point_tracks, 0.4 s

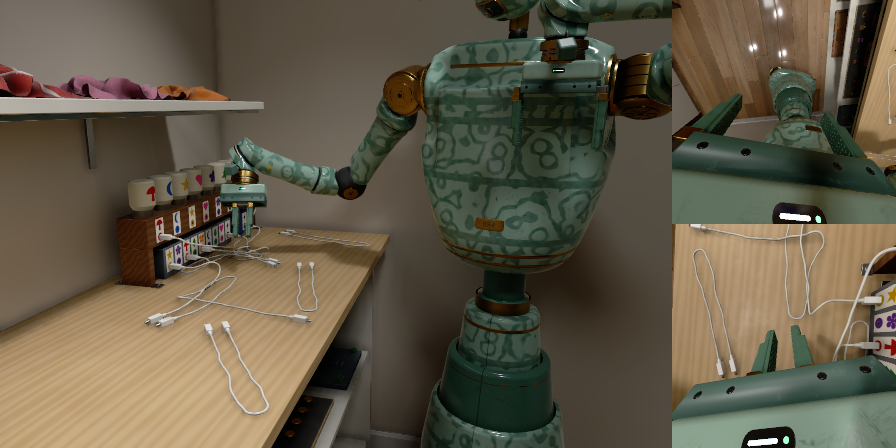R -233 20 1276, 0 95 -31, -100 0 0, 21. L 355 -137 837, 0 97 23, -83 -13 54, 110. Base. Camera 412, 0 -97 -22
0: (243.5, 186.2, 1.313)
1: (249.2, 231.3, 1.276)
2: (232.7, 231.3, 1.276)
10: (561.4, 61.5, 0.810)
11: (513.1, 137.3, 0.872)
12: (598.3, 140.4, 0.802)
base: (0.000, 0.000, 0.000)

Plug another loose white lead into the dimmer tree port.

0: (246.3, 190.5, 1.331)
1: (259.6, 234.3, 1.304)
2: (243.4, 235.5, 1.292)
10: (561.5, 61.4, 0.810)
11: (513.2, 137.3, 0.872)
12: (598.4, 140.4, 0.802)
